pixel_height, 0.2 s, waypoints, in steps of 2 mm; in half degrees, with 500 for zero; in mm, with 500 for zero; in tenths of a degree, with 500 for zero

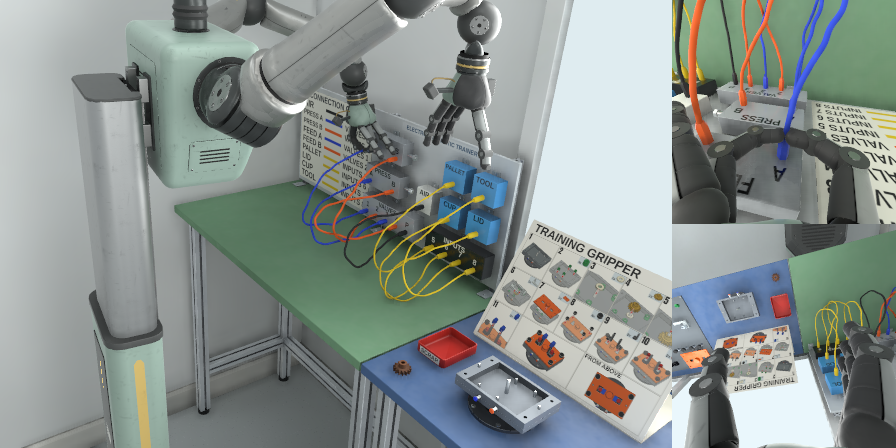R 262 369 1164, 0 100 0, -48 0 88, 126, tips 0 -75 145, 23 74 147, 0 74 147, -23 74 147. L 119 585 1753, 21 98 -5, -58 16 80, 0, tips 0 11 128, 23 -103 129, 0 -7 130, -23 -102 130. Base. Camera 1707, 3 42 91, 100 -6 0

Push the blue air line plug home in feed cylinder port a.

R460148668500500500500t500500500i500500500m500500500 L366151562500500499500t500494495i500500500m500509491r500500500 B500500500
